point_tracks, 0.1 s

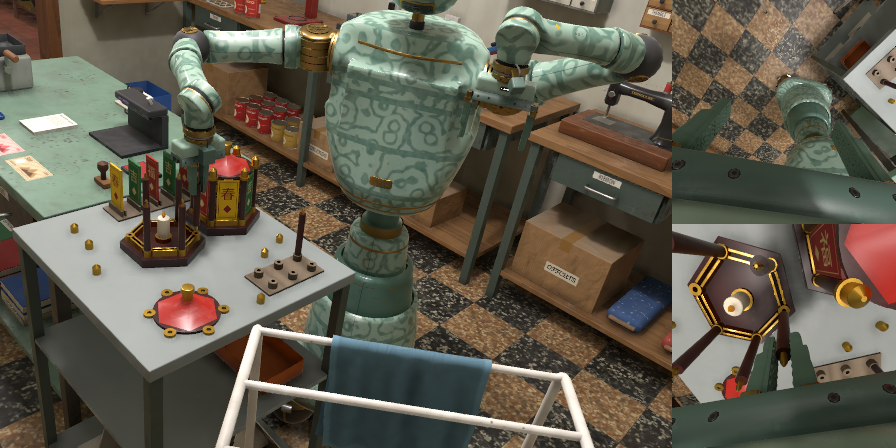R -317 -83 1454, -13 86 50, 73 -26 63, 14. L 315 -176 1285, -13 86 49, -95 -26 20, 110. Base. Camera 852, 13 -86 -50
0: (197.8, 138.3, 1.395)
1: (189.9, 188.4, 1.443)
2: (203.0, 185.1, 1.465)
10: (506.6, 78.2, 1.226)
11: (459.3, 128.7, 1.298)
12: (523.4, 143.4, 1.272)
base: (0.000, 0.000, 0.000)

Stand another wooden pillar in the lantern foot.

0: (198.1, 139.2, 1.397)
1: (192.9, 188.5, 1.450)
2: (200.6, 186.6, 1.463)
10: (506.7, 78.1, 1.226)
11: (459.4, 128.7, 1.298)
12: (523.5, 143.3, 1.273)
